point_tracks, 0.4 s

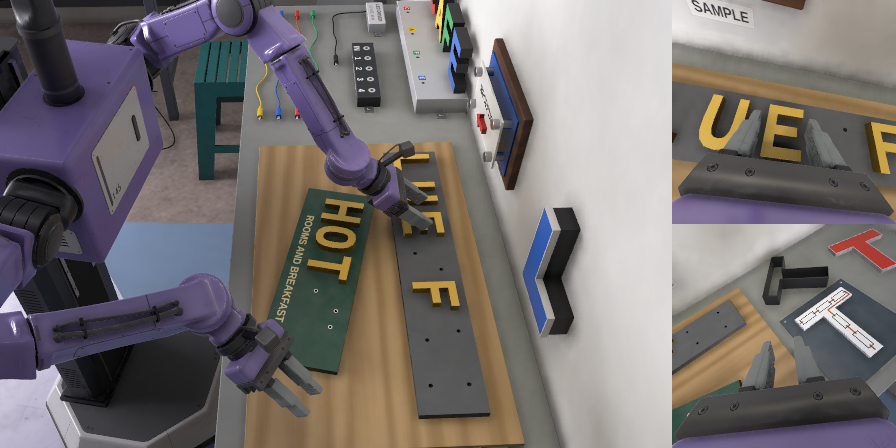R -46 258 999, 67 70 26, -45 66 -61, 29. L 175 -28 1379, 74 43 52, 4 73 -68, 62. Camera 1063, 1 -68 -73
0: (247.3, 344.8, 0.968)
1: (312.0, 383.9, 1.014)
2: (296.3, 411.1, 0.984)
10: (379.0, 181.9, 1.317)
11: (423.1, 223.9, 1.351)
12: (417.8, 195.1, 1.407)

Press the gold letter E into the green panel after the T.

0: (247.3, 344.8, 0.968)
1: (312.1, 383.7, 1.014)
2: (296.2, 411.2, 0.984)
10: (381.3, 187.1, 1.328)
11: (425.0, 228.7, 1.362)
12: (419.7, 199.9, 1.418)
